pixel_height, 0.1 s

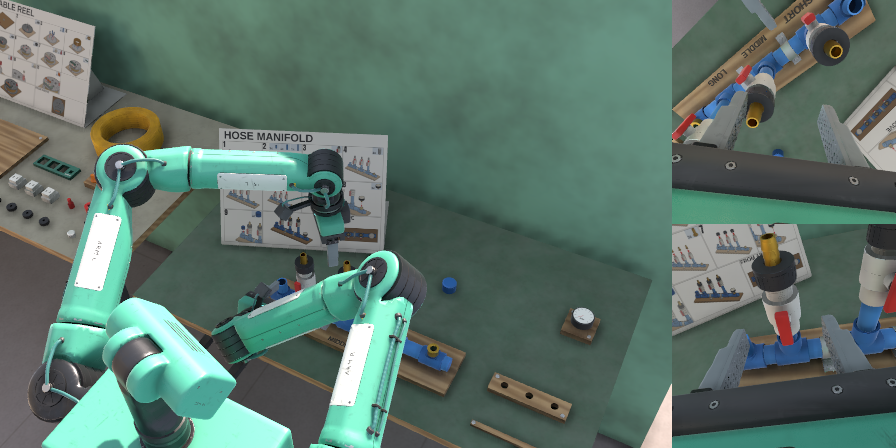R -159 1288 1057, 46 34 82, 88 -1 -48, 68. L -69 1175 1084, -2 100 0, -22 0 97, 66. Base. Camera 1443, -3 71 70, 100 5 0

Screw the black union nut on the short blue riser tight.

R289292155 L321244269501449500500 B500500500
